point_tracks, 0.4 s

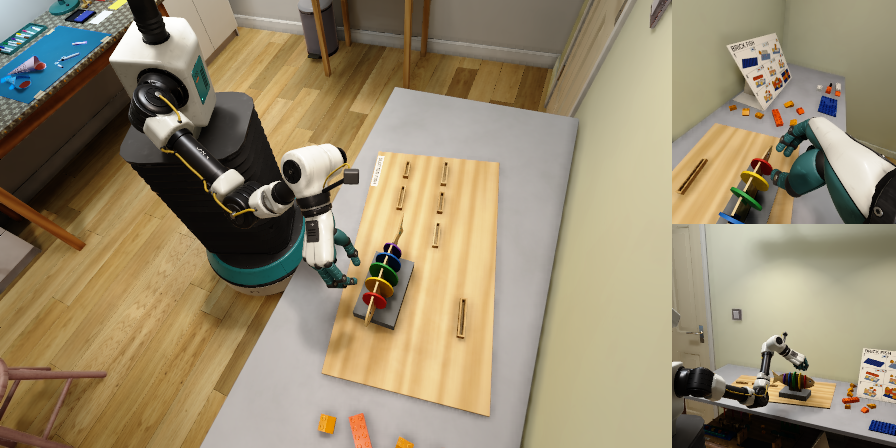R 32 92 716, 58 57 59, -34 82 -46, 26, tips 15 27 124, 24 67 125, 7 68 126, -10 40 66, -21 39 60. Base. Camera 864, -14 -53 -84
0: (313.8, 236.3, 0.646)
1: (354.5, 259.1, 0.727)
2: (347.1, 279.3, 0.706)
3: (0.015, 0.027, 0.124)
4: (0.024, 0.067, 0.125)
5: (0.007, 0.068, 0.126)
6: (-0.010, 0.040, 0.066)
7: (-0.021, 0.039, 0.060)
base: (0.000, 0.000, 0.000)

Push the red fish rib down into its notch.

0: (306.8, 230.6, 0.607)
1: (350.9, 242.6, 0.702)
2: (345.6, 279.3, 0.663)
3: (0.015, 0.010, 0.124)
4: (0.024, 0.083, 0.125)
5: (0.007, 0.082, 0.125)
6: (-0.010, 0.040, 0.067)
